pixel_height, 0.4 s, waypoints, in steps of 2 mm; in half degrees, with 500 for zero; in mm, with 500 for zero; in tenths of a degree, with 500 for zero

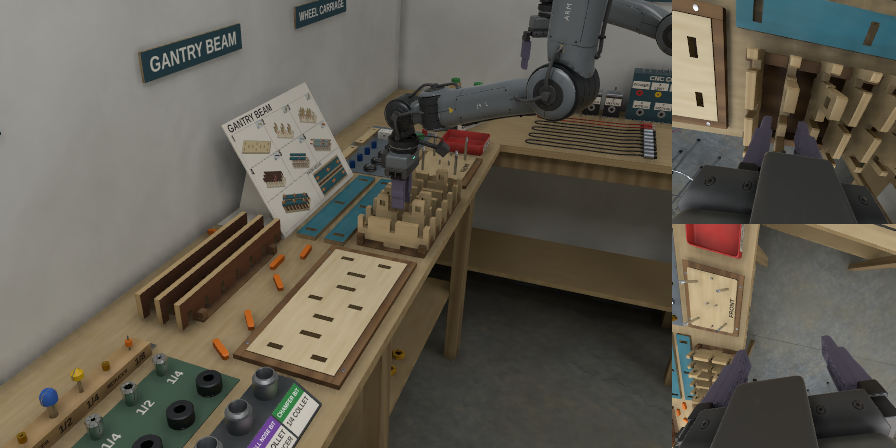R 555 376 1657, 0 100 0, 100 0 1, 94. L 145 599 1280, 0 100 0, 41 0 91, 32. Base. Camera 1551, 0 46 89, 100 1 0

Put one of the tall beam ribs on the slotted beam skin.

L399215454501499500500 B500500500
